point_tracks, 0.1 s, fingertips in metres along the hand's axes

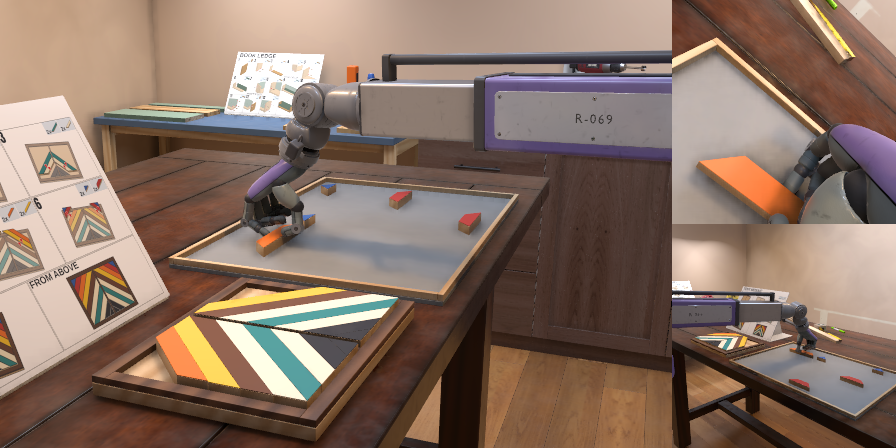R -96 25 1322, 18 96 19, -91 10 39, 7, tips 18 28 104, 18 64 105, 7 36 86, -8 31 78, -18 32 70. Base. Camera 392, 1 -96 -27
0: (261.1, 166.2, 1.299)
1: (283.3, 237.7, 1.317)
2: (268.6, 239.2, 1.328)
3 thumb: (0.018, 0.028, 0.104)
4 index: (0.018, 0.064, 0.105)
5 middle: (0.007, 0.036, 0.086)
6 ring: (-0.008, 0.031, 0.078)
7 little: (-0.018, 0.032, 0.070)
base: (0.000, 0.000, 0.000)

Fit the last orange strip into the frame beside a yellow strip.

0: (261.1, 161.4, 1.297)
1: (281.4, 233.4, 1.316)
2: (270.5, 234.5, 1.324)
3 thumb: (0.018, 0.035, 0.101)
4 index: (0.019, 0.056, 0.101)
5 middle: (0.007, 0.035, 0.083)
6 ring: (-0.008, 0.030, 0.074)
7 little: (-0.017, 0.032, 0.066)
